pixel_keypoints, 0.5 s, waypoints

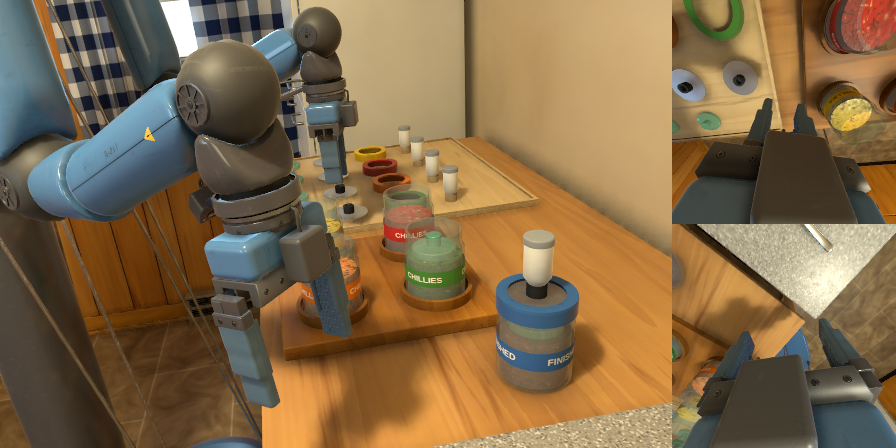R -30 111 476, 22 93 31, -57 38 -73, 94. L 0 -87 930, 13 91 38, -18 40 -90, 33. Base. Camera 410, -10 -91 -39

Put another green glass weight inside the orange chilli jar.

R429498500 L451328671461424666459411663
